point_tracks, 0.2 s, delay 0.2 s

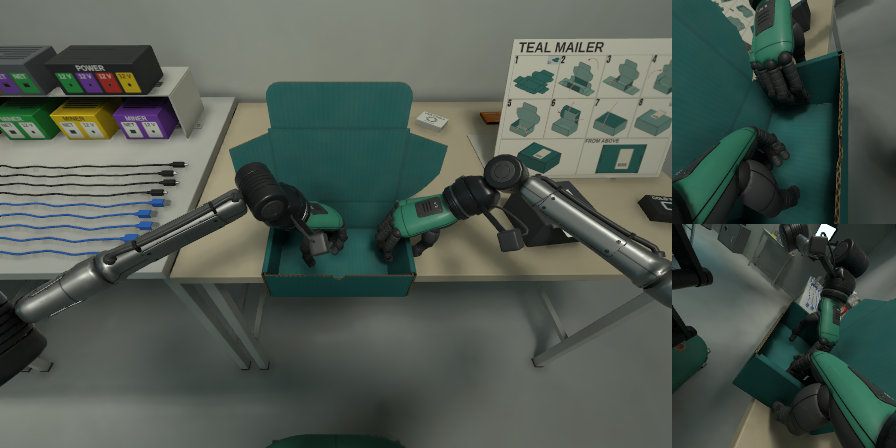R 122 58 562, -11 64 76, -99 -7 -9, 20, tips 15 33 123, 21 67 126, 4 68 126, -13 67 122, -28 65 109. L -27 59 577, -9 70 71, -75 42 -51, 37, tips 15 -22 124, 21 -75 125, 4 -72 125, -13 -73 121, -28 -74 109. Base. Head 0 42. Camera 1280, 0 -64 -76
0: (420.9, 210.9, 0.471)
1: (409.9, 254.3, 0.564)
2: (389.4, 253.1, 0.561)
3: (0.015, 0.033, 0.123)
4: (0.021, 0.067, 0.126)
5: (0.004, 0.068, 0.126)
6: (-0.013, 0.067, 0.122)
7: (-0.028, 0.065, 0.109)
10: (325.3, 207.6, 0.492)
11: (309.4, 260.5, 0.563)
12: (332.3, 246.7, 0.592)
13: (0.015, -0.022, 0.124)
14: (0.021, -0.075, 0.125)
15: (0.004, -0.072, 0.125)
16: (-0.013, -0.073, 0.121)
17: (-0.028, -0.074, 0.109)
base: (0.000, 0.000, 0.000)
head: (0.000, 0.734)

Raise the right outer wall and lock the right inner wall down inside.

0: (422.0, 210.6, 0.472)
1: (406.0, 253.9, 0.564)
2: (395.6, 253.2, 0.562)
3: (0.018, 0.055, 0.115)
4: (0.020, 0.047, 0.120)
5: (0.004, 0.058, 0.123)
6: (-0.012, 0.063, 0.121)
7: (-0.027, 0.061, 0.109)
10: (323.7, 214.7, 0.506)
11: (306.5, 266.0, 0.573)
12: (327.8, 253.5, 0.603)
14: (0.020, -0.069, 0.125)
head: (0.002, 0.734)
